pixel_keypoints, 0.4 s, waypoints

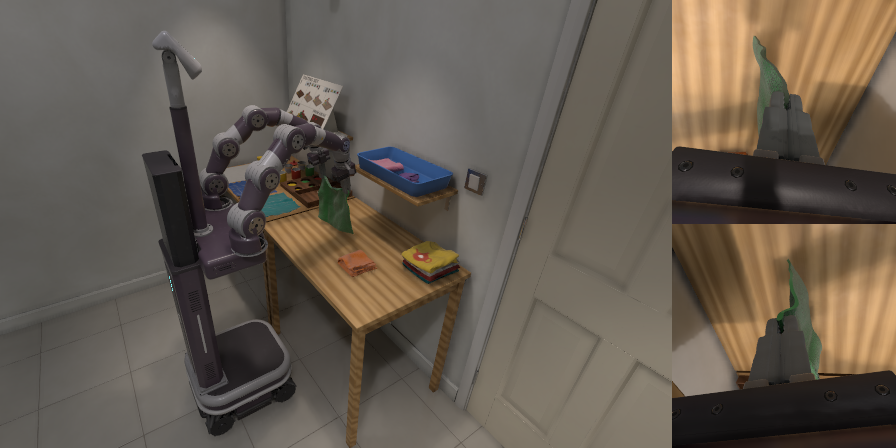R 46 -150 1638, 14 77 62, -82 44 -36, 4. L -65 -235 1788, 17 81 56, 83 -42 37, 4. Base. Camera 951, 2 -86 -50

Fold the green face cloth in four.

R506416502510451501508452504 L480395502486428500484430503 B500500500
